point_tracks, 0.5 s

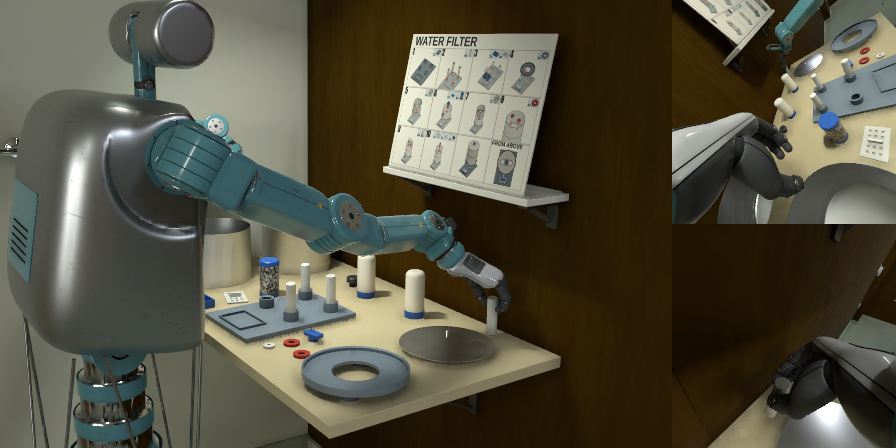R 334 169 1675, 31 76 57, 78 14 -61, 14, tips 16 30 124, 24 57 126, 7 61 125. L -218 -39 2014, -1 97 22, -95 -8 29, 36, tips 15 -21 125, 24 -73 125, 6 -73 126. Base. Camera 618, 1 -97 -23
0: (480.9, 261.0, 1.606)
1: (485.2, 300.7, 1.685)
2: (499.7, 304.0, 1.664)
3: (0.016, 0.030, 0.124)
4: (0.024, 0.057, 0.126)
5: (0.007, 0.061, 0.125)
10: (249.1, 161.0, 1.987)
11: (239.5, 206.9, 2.022)
12: (259.8, 208.5, 2.005)
13: (0.015, -0.021, 0.125)
14: (0.024, -0.073, 0.125)
15: (0.006, -0.073, 0.126)
base: (0.000, 0.000, 0.000)

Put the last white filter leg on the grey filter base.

0: (464.6, 237.5, 1.599)
1: (470.5, 278.7, 1.676)
2: (479.2, 280.3, 1.665)
3: (0.016, 0.039, 0.122)
4: (0.023, 0.051, 0.123)
5: (0.006, 0.055, 0.122)
14: (0.024, -0.072, 0.125)
